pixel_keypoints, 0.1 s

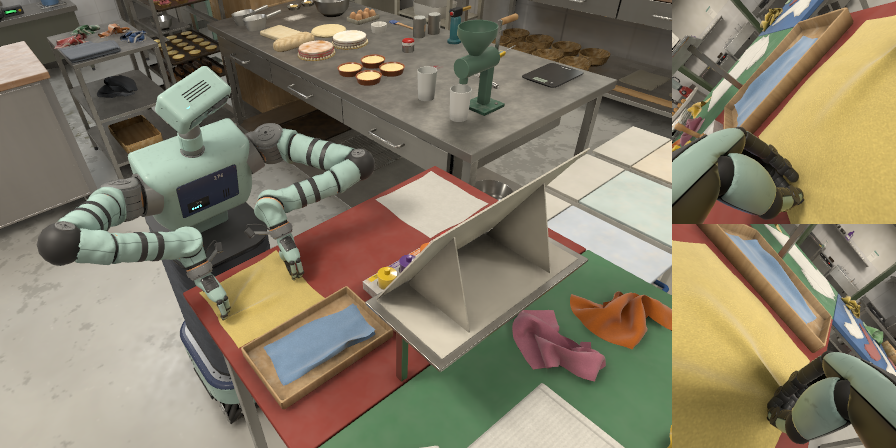R -296 230 1316, 7 78 62, 59 47 -66, 0, tips 13 36 102, 18 42 104, 4 51 104. L -121 140 1406, 7 78 62, -59 -47 66, 4, tips 13 -32 104, 18 -50 106, 4 -48 105. Base. Camera 1828, -7 -78 -62

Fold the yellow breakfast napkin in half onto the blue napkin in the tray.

R376578503386625501389632500t502515493i499490495m500494498 L451523498453567500460576496t500503500i500500499m500497500 B500500500
